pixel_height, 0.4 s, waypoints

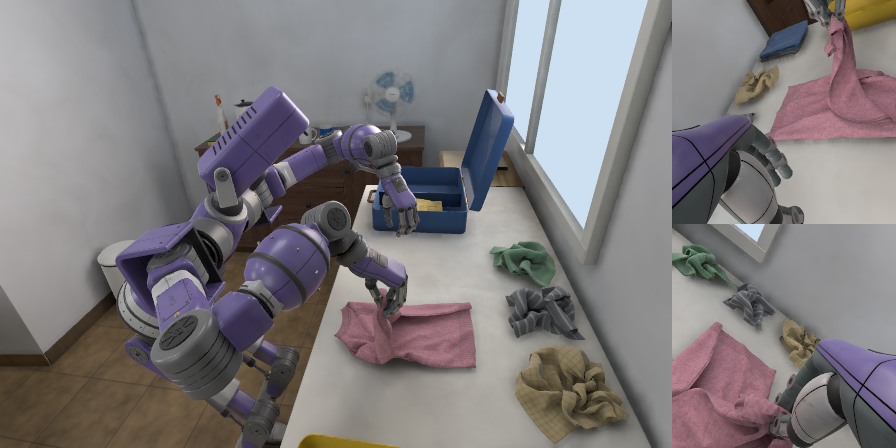R 62 528 598, 0 100 0, 99 0 -13, 0, tips 15 37 125, 22 49 125, 4 48 126, -12 47 122. L 121 532 903, -6 99 9, -52 -11 85, 30, tips 15 -24 124, 21 -70 125, 4 -69 125, -12 -70 122. Base. Camera 690, -4 49 87, 100 7 0

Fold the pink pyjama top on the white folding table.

R384316143500500500500t505537480i496477488m501488493r500500500 L382218172503486502501t500500500i500500500m500499500
